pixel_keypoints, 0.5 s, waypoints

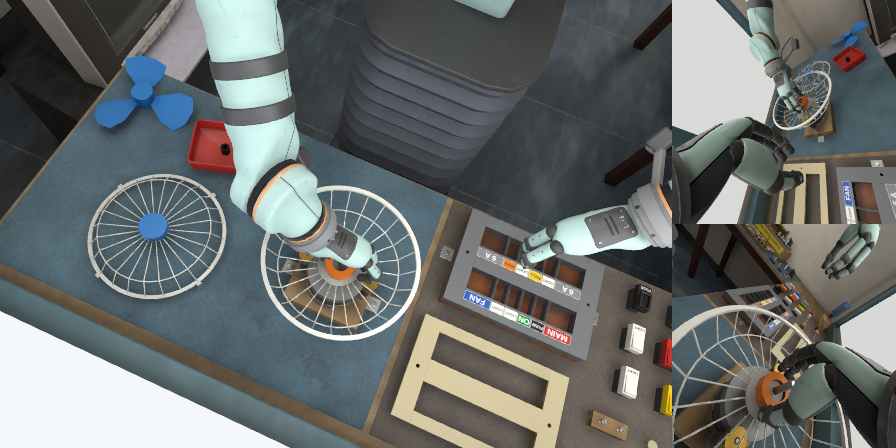R 11 55 649, -11 37 92, 93 38 -4, 48, tips 12 9 105, 20 70 106, 5 70 106. L 253 34 562, -11 36 92, 96 -20 20, 22, tips 12 -22 105, 20 -57 106, 5 -57 105. Base. Camera 756, 11 -36 -93

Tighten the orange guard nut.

R517514501486567489523548513t500506500i500493500m500492500 L769484500721534501689547500t500500500i500500500m500500500 B500500500
